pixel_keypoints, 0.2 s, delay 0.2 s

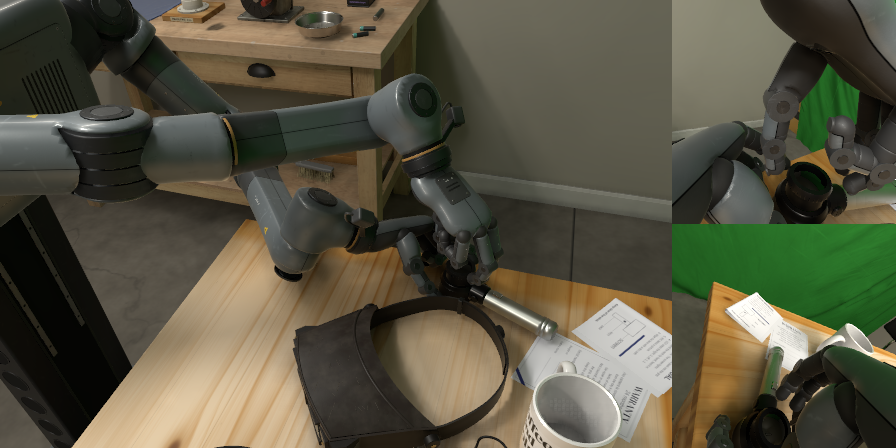R 174 47 748, 6 77 64, 57 50 -65, 50, tips 17 13 124, 27 80 125, 6 80 125, -13 40 66. L 168 75 789, 65 76 2, -64 56 -52, 48, tips 17 -3 124, 27 -89 125, 6 -44 75, -13 -40 66. Camera 587, -6 -77 -63

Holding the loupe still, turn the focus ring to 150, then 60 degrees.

R636372435602466454653518429t500489500i501511500m500511500r500500499 L538443503580555505603518502t500502500i500498500m500500500r500500501
